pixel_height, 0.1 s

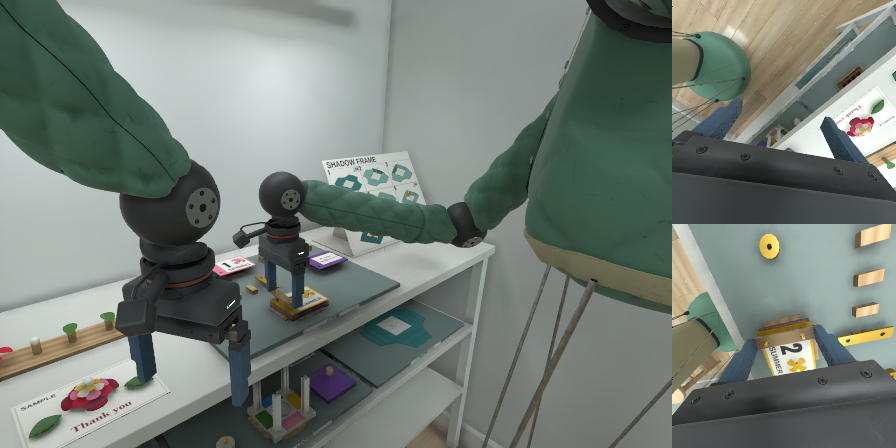R -96 385 712, 0 100 0, -68 1 73, 80. L -154 306 359, 0 100 1, -96 0 27, 110. Base. Camera 442, 1 31 95, 100 -3 0

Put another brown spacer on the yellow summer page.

R283295051500500500494 L191379136 B500500500
